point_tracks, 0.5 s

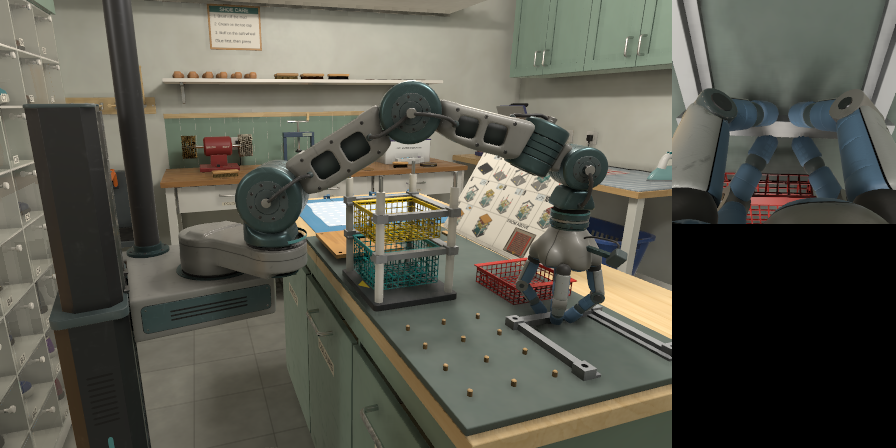R 396 157 789, 1 96 27, -90 -11 43, 26, tips 0 -21 155, 19 0 155, 0 24 154, -22 0 156. Base. Camera 391, -1 -96 -26
0: (564.3, 247.2, 0.757)
1: (570.1, 313.2, 0.779)
2: (541.7, 308.3, 0.799)
3: (0.000, -0.021, 0.155)
4: (0.019, 0.000, 0.155)
5: (0.000, 0.024, 0.154)
6: (-0.022, 0.000, 0.156)
base: (0.000, 0.000, 0.000)

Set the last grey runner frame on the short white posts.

0: (566.1, 234.5, 0.749)
1: (566.8, 300.9, 0.774)
2: (547.5, 297.7, 0.787)
3: (0.000, 0.000, 0.143)
4: (-0.011, 0.000, 0.136)
5: (-0.001, -0.004, 0.138)
6: (0.013, -0.001, 0.133)
base: (0.000, 0.000, -0.001)
